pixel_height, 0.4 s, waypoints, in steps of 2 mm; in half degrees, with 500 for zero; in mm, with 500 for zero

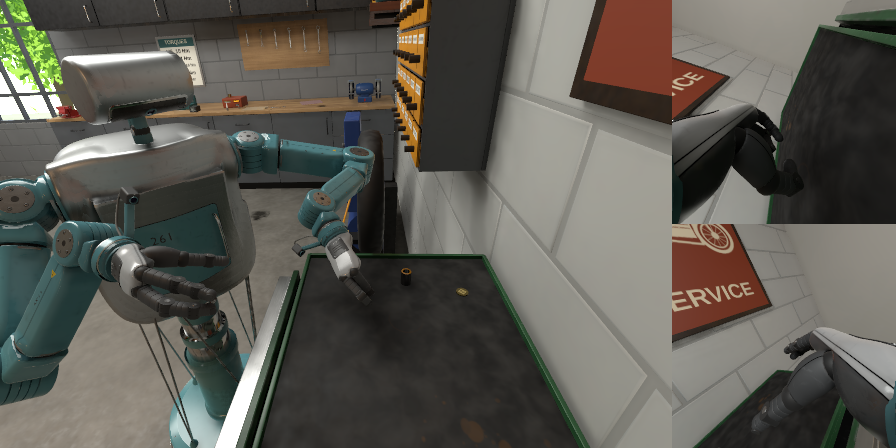R -177 263 340, 95 28 13, 19 -21 -96, 96, tips 15 -12 123, 21 106 124, 4 106 125. L 41 444 482, 52 82 -24, -12 34 93, 20, tips 17 -23 106, 17 -72 108, 6 -44 74. Camera 1460, -3 49 87, 100 5 0

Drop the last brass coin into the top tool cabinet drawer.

R213277599 L413287508505473507501t500500500i500500500m500500500
